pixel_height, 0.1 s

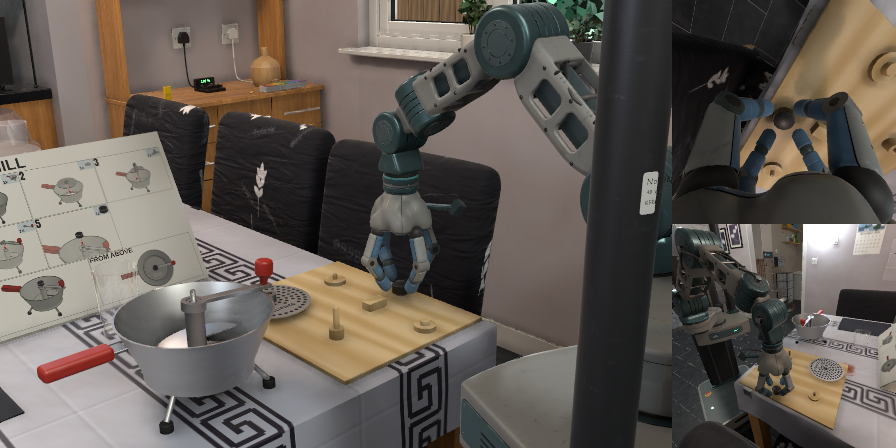R 100 512 1246, 0 100 0, -89 0 -46, 42, tips 0 -31 156, 31 0 157, 0 30 157, -30 0 156. Camera 550, -1 31 95, 100 3 0

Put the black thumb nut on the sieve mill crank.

R400282029500500500483t500510497i485500494m500485494r515500494
